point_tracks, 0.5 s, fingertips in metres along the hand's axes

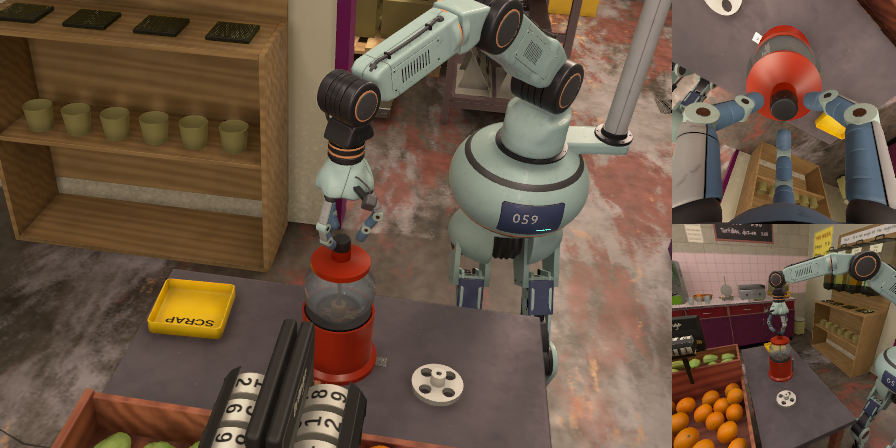R 10 15 1286, -4 82 57, -99 -8 6, 47, tips 0 -32 146, 27 15 147, -27 15 147. Camera 1786, 3 -83 -56
0: (344.2, 171.2, 1.218)
1: (360.5, 233.2, 1.284)
2: (321.7, 229.9, 1.288)
3 thumb: (0.000, -0.032, 0.146)
4 index: (0.027, 0.015, 0.147)
5 middle: (-0.027, 0.015, 0.147)

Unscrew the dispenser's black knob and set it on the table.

0: (343.7, 174.3, 1.221)
1: (348.8, 245.1, 1.263)
2: (333.0, 224.0, 1.314)
3 thumb: (0.000, -0.032, 0.147)
4 index: (0.027, 0.016, 0.147)
5 middle: (-0.027, 0.016, 0.147)
